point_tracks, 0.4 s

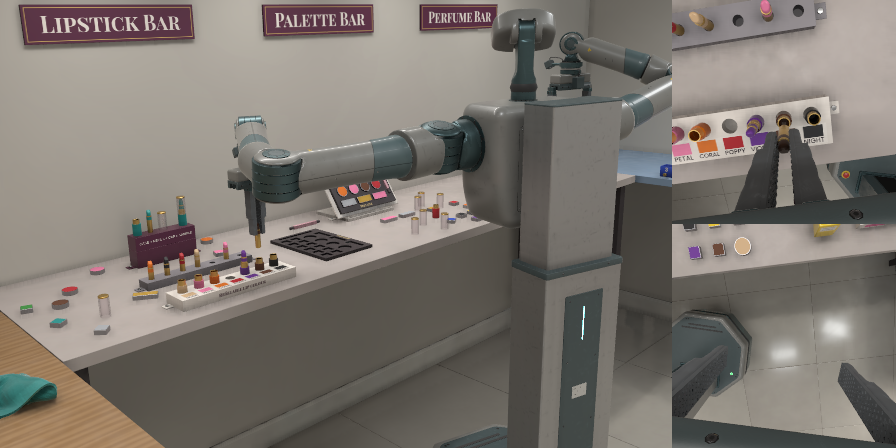R 744 -313 2259, 4 97 26, 89 -15 42, 128. L -205 14 1831, 4 97 26, 75 -20 63, 13. Base. Camera 622, -3 -96 -26
0: (568.9, 87.5, 2.228)
1: (549.3, 127.6, 2.228)
2: (584.1, 123.5, 2.291)
10: (253.1, 183.3, 1.800)
11: (261.3, 227.2, 1.842)
12: (250.9, 229.8, 1.821)
base: (0.000, 0.000, 0.000)

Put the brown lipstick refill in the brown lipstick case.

0: (569.1, 87.5, 2.228)
1: (549.5, 127.6, 2.228)
2: (584.3, 123.5, 2.290)
10: (253.9, 190.6, 1.805)
11: (259.7, 234.8, 1.842)
12: (253.4, 236.4, 1.829)
